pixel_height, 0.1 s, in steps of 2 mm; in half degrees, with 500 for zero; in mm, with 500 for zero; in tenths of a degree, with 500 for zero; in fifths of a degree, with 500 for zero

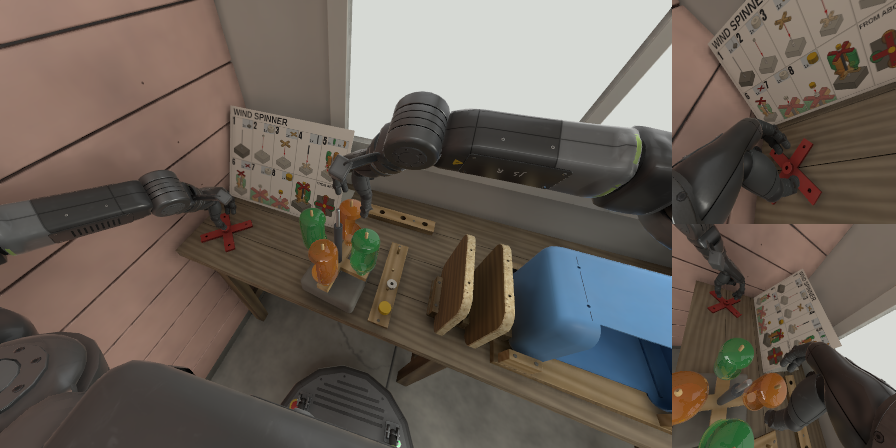R 30 358 356, 0 100 -1, -52 1 85, 68, tips 15 5 124, 24 88 125, 6 88 125, -10 40 62, -22 39 56. L -317 515 442, 0 100 0, -4 0 -100, 41, tips 15 -19 124, 24 -75 126, 6 -74 125, -10 -40 66, -22 -39 59. Base. Head 16 48. Camera 1366, -1 78 63, 100 1 0

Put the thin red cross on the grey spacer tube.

R363196513500509500501t500500500i500500500m500500500r500500503l500500501 L220216415501486501490t500495499i499504499m500503499r500500499l500500500 B500500500
